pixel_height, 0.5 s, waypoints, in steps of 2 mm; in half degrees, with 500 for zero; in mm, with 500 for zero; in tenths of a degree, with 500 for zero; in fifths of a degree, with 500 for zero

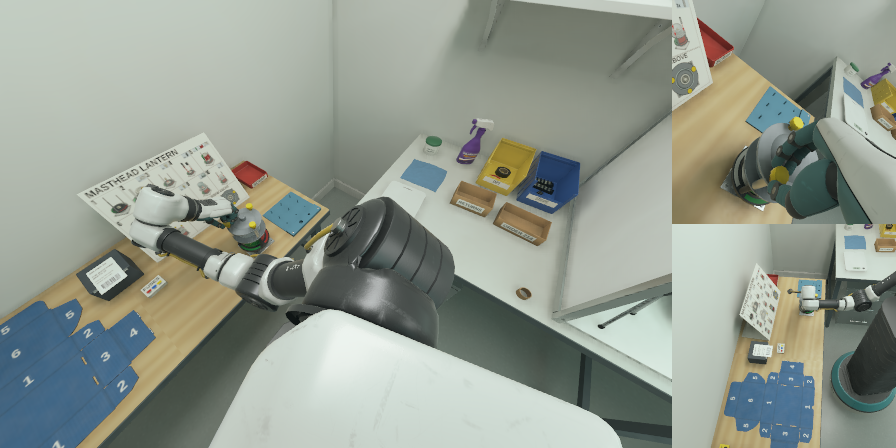R -353 581 426, 0 100 0, 60 0 80, 12, tips 17 33 124, 24 60 125, 6 61 124, -10 43 56, -22 42 51. Base. Head -69 54. Camera 1553, 0 81 59, 100 0 0

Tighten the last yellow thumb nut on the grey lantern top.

R225222486500474500506t500496500i500504500m500503500r499501500l500500500 B500500500 E500500
